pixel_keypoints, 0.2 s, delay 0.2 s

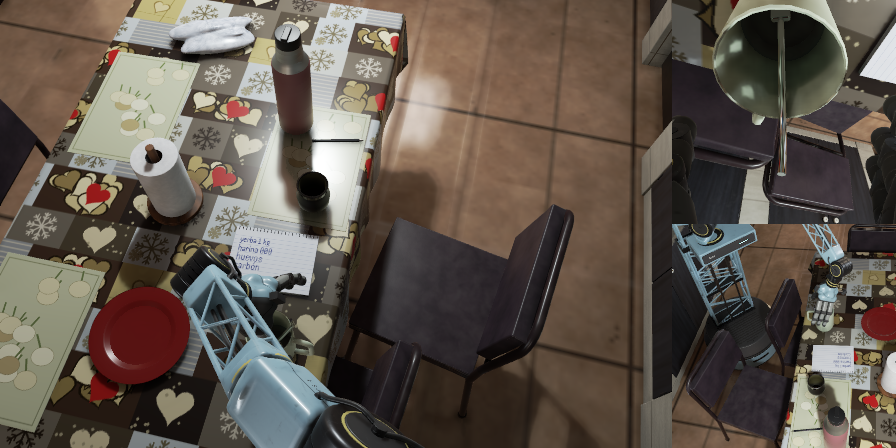R -100 203 1161, 42 41 81, -5 -88 47, 152, tips 0 -89 177, 30 91 178, 0 88 179, -30 90 178. Camera 1281, 0 -47 -88

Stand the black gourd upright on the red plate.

R415611476448698480447582477t500506499i500489500m500492499r500489500
